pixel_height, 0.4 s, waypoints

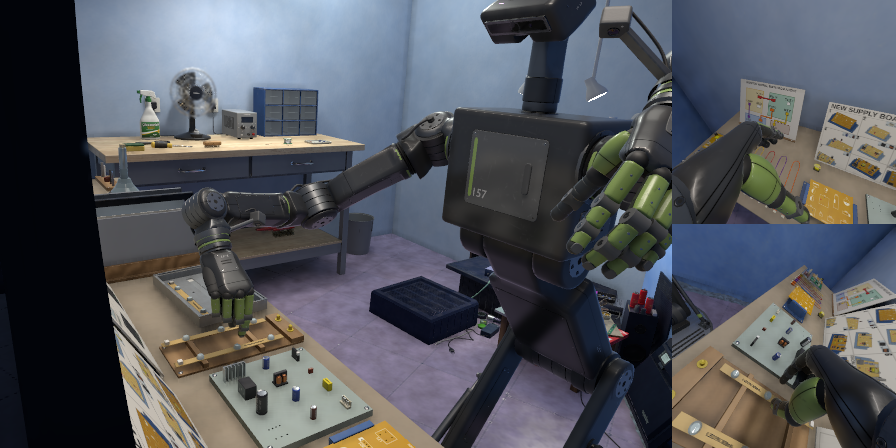R -157 449 830, 0 100 0, 58 0 -81, 12, tips 15 27 125, 15 66 126, 6 44 74, -10 40 66, -21 39 59. L 228 126 452, -53 84 14, 24 -1 97, 96, tips 15 12 123, 21 -106 124, 4 -106 125, -13 -107 122, -28 -104 102. Base. Camera 513, 1 29 96, 100 -5 0

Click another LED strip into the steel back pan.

R236344024500500501501t499500500i500500500m500500499r500500500l500500500 L571225388500500500500 B500500500
